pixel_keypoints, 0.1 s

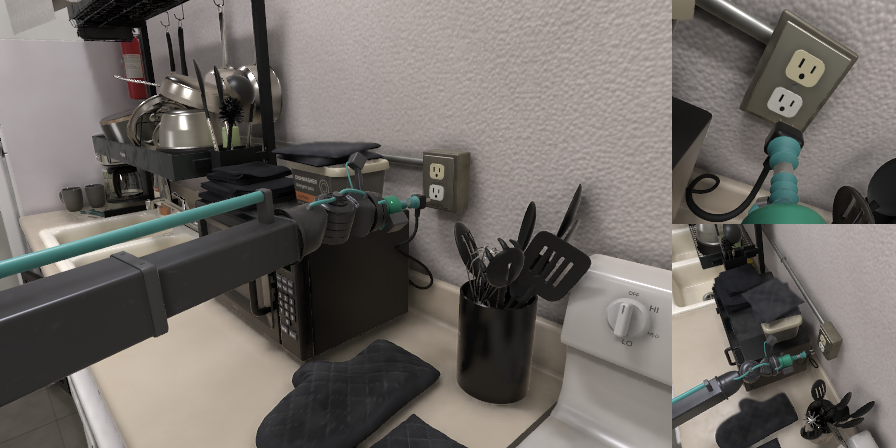R 145 -40 823, 79 -16 59, 45 -49 -74, 0. Camera 1403, -4 -96 -29

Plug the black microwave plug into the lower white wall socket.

R531479497575465498581457498
